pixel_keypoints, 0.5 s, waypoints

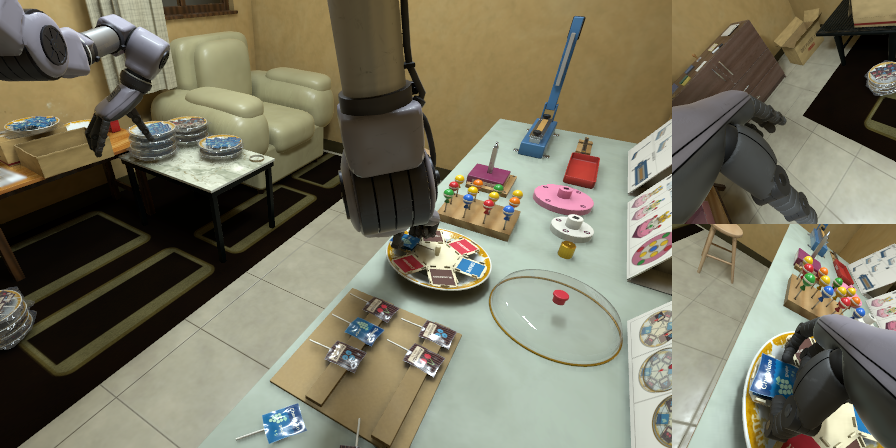R 163 41 926, -7 82 57, 69 -37 62, 24, tips 15 19 109, 23 73 109, 5 43 73, -11 40 65, -27 38 58. L -504 -195 958, -1 80 60, 85 -31 43, 96, tips 15 12 123, 26 -105 124, 5 -106 125, -16 -106 122, -40 -102 103. Base. Camera 572, 3 -84 -54

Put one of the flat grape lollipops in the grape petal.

R579463505565534507574524502t500501499i500499500m500500499r500500500l500500499 L272302500
